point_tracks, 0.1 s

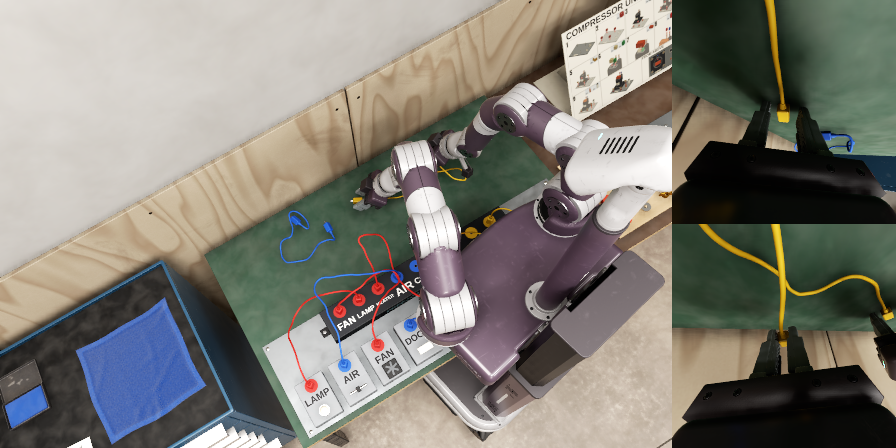R 255 -207 1687, -41 0 91, -58 77 -26, 15. L 71 -71 1705, -46 26 85, -16 91 -37, 38. Base. Camera 1554, -12 -39 -91
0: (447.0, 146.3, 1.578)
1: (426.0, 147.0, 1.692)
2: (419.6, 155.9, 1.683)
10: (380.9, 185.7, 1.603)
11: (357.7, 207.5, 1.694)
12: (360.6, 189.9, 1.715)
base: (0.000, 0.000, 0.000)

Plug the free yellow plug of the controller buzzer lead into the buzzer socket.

0: (447.1, 146.3, 1.578)
1: (424.7, 148.9, 1.690)
2: (421.0, 154.0, 1.684)
10: (380.6, 186.2, 1.605)
11: (357.5, 208.1, 1.696)
12: (360.4, 190.4, 1.717)
